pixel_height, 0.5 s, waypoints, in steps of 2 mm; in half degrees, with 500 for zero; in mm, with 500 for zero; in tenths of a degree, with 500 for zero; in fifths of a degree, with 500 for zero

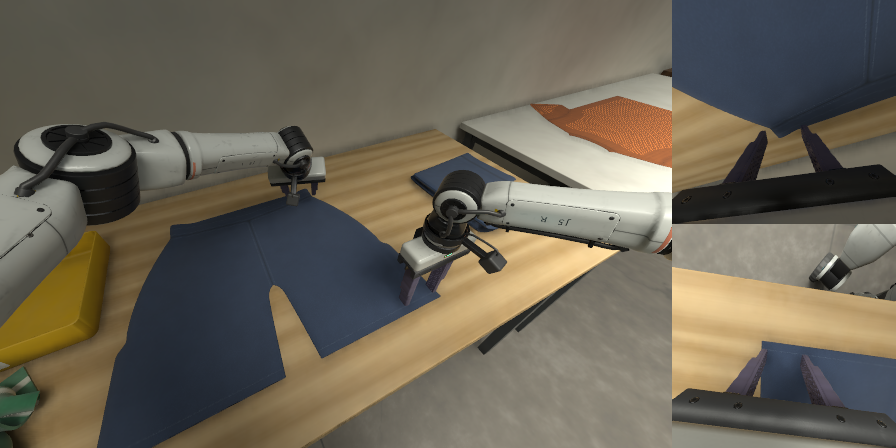R 177 498 297, 0 100 0, -90 0 -44, 61. L -101 461 598, -8 83 55, -99 0 -14, 62. Base. Head 6 45. Camera 1313, 0 70 71, 100 0 0

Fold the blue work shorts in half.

R418290408 L301199410500499500500 B500500500
